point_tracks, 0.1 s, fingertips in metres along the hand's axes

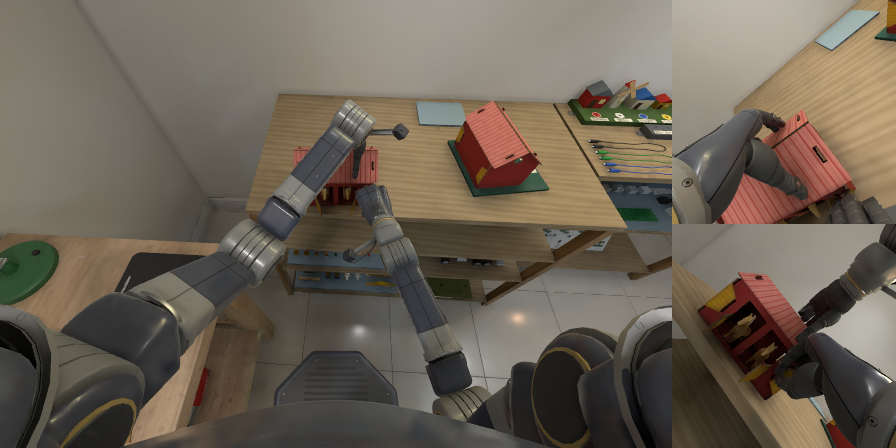R 79 -71 754, 0 -21 98, -37 -91 -19, 0, tips 15 41 124, 21 51 124, 5 35 72, -10 40 66, -21 39 60. L 53 -183 744, 1 50 87, -4 87 -50, 96, tips 16 10 124, 23 -102 125, 6 -101 125, -10 -41 62, -22 -39 57. Base. Head 0 58. Camera 1509, 0 -53 -85
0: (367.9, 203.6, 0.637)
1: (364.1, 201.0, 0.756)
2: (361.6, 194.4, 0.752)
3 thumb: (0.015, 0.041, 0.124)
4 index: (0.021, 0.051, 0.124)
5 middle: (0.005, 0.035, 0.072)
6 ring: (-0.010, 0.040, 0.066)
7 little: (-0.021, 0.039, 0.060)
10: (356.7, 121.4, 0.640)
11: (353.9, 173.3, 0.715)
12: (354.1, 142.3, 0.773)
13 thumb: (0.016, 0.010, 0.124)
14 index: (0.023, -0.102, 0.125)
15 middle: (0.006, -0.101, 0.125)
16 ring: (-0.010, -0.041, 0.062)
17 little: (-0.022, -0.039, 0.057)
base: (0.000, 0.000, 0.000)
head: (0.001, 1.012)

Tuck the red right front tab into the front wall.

0: (368.1, 203.0, 0.640)
1: (364.5, 200.6, 0.759)
2: (361.8, 194.1, 0.755)
3 thumb: (0.016, 0.043, 0.123)
4 index: (0.021, 0.049, 0.123)
10: (356.1, 126.5, 0.649)
11: (352.9, 175.1, 0.728)
12: (353.4, 148.0, 0.779)
13 thumb: (0.015, 0.000, 0.126)
14 index: (0.023, -0.097, 0.126)
15 middle: (0.006, -0.096, 0.126)
16 ring: (-0.010, -0.040, 0.062)
17 little: (-0.021, -0.039, 0.057)
head: (0.002, 1.011)
